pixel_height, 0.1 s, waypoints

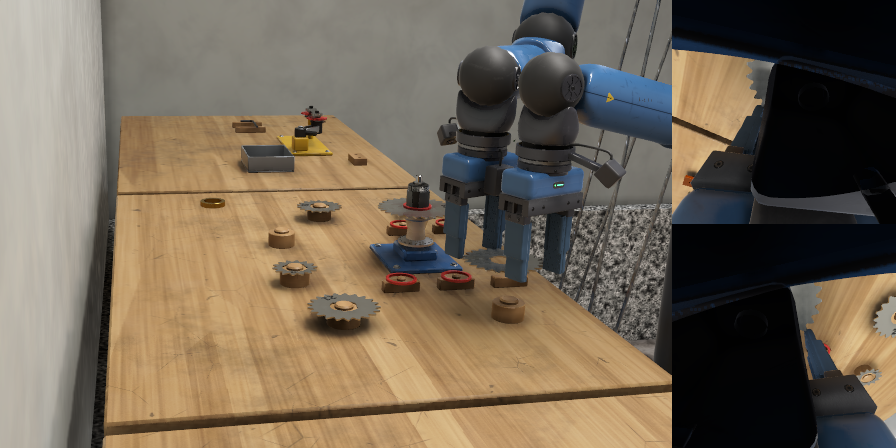R 195 351 1154, -1 100 1, -83 0 -56, 57. L 257 350 1063, 1 100 -2, 82 1 57, 57. Base. Camera 430, 1 27 96, 100 -3 0

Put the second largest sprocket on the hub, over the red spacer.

R461194132495527502499 L500211134499528504499 B500500500
